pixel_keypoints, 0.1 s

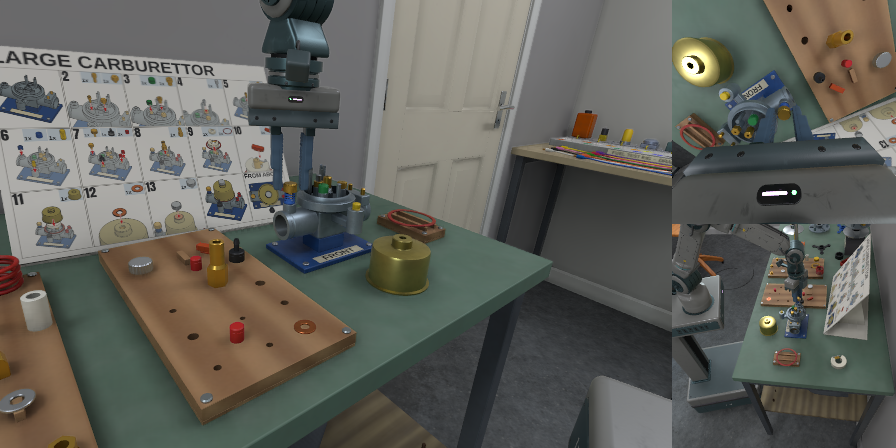R -62 -59 531, -7 93 36, -97 2 -24, 24. Camera 243, 7 -93 -36

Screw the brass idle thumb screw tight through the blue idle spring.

R457294500466433497442433504
